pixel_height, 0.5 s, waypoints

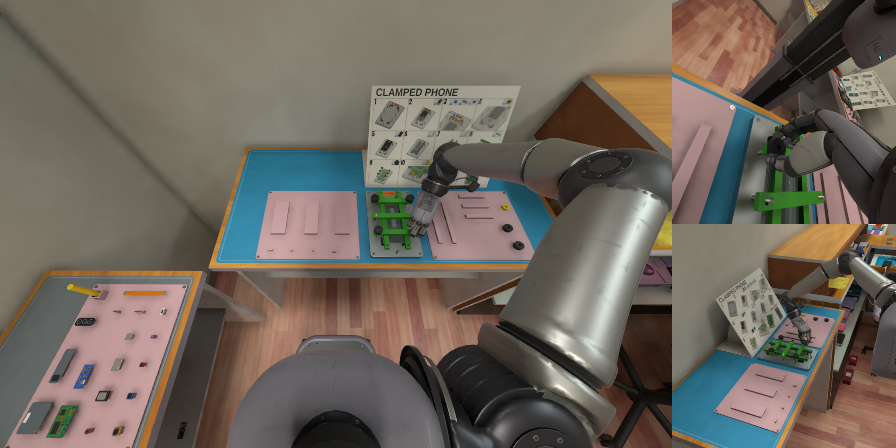R 229 546 312, 0 100 1, -48 1 -88, 18, tips 12 24 104, 21 55 105, 5 55 105, -8 34 51. Base. Head 0 59. Camera 601, 0 86 51, 100 0 0

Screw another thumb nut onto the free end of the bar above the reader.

R417228056500645501485t503517495i498490497m500492497r500501497 B500500500
